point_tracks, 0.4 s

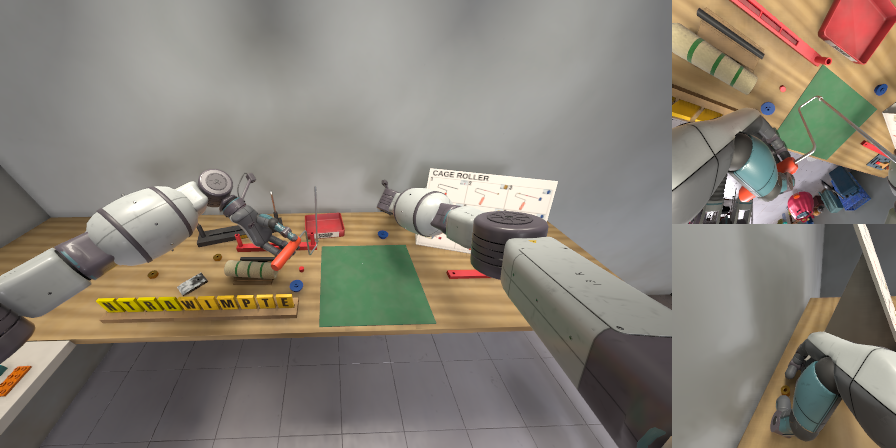R 310 -52 1078, -4 26 96, 100 -6 6, 18, tips 24 31 133, 26 85 135, 8 55 93. L -125 53 633, 91 32 -26, 8 -76 -64, 21, tips 21 -37 153, 29 -77 155, 6 -78 155. Base. Camera 1449, 0 -79 -62
0: (408.4, 203.5, 0.963)
1: (395.5, 212.3, 1.077)
2: (403.2, 211.9, 1.080)
3: (0.024, 0.031, 0.133)
4: (0.026, 0.085, 0.135)
5: (0.008, 0.055, 0.093)
10: (256.0, 227.8, 0.665)
11: (290.3, 236.4, 0.620)
12: (291.0, 246.7, 0.646)
13: (0.021, -0.037, 0.153)
14: (0.029, -0.077, 0.155)
15: (0.006, -0.078, 0.155)
base: (0.000, 0.000, 0.000)

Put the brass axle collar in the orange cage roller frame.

0: (408.8, 206.0, 0.979)
1: (396.1, 214.4, 1.093)
2: (403.7, 214.0, 1.095)
3: (0.024, 0.031, 0.134)
5: (0.008, 0.055, 0.094)
10: (256.0, 227.7, 0.664)
11: (290.5, 238.2, 0.624)
12: (290.9, 244.8, 0.641)
13: (0.025, -0.068, 0.142)
14: (0.029, -0.057, 0.147)
15: (0.007, -0.066, 0.150)
